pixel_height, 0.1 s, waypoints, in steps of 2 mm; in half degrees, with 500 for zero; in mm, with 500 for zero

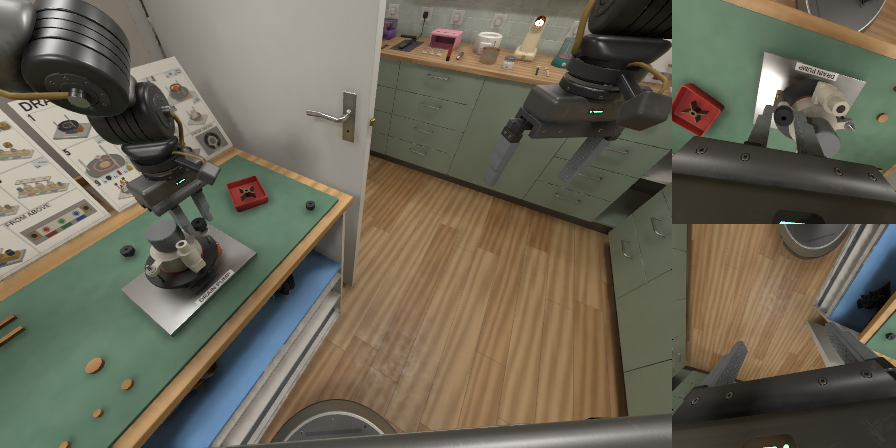R 296 235 313, 0 100 0, -100 0 -6, 110. L -267 358 331, 0 100 0, -51 0 -86, 31. Camera 1360, 0 74 67, 100 0 0

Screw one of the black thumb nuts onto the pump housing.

R530174562500500500500 L196220501500437500500
